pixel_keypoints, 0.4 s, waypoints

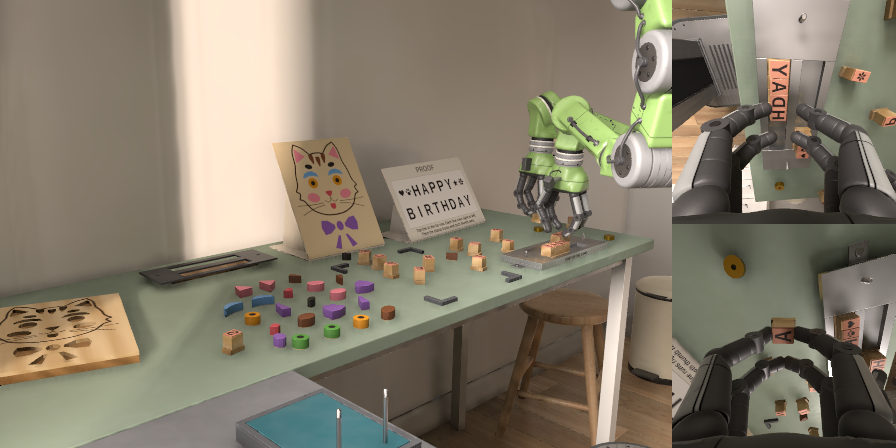R 496 -32 1667, -7 98 19, 47 20 -86, 17, tips 19 -17 146, 18 16 146, -18 5 142, -18 -5 141. L 512 9 1508, 0 95 33, -67 -24 70, 26, tips 18 21 146, 18 -21 146, -18 -16 144, -18 16 144. Base. Camera 1170, 0 -98 -22

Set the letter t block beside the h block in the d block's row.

R710405446700479441708481450t500525487i500466481m500479487r500521488 L676424469661503464683508462t500501500i500499501m500494503r500505502 B500500500
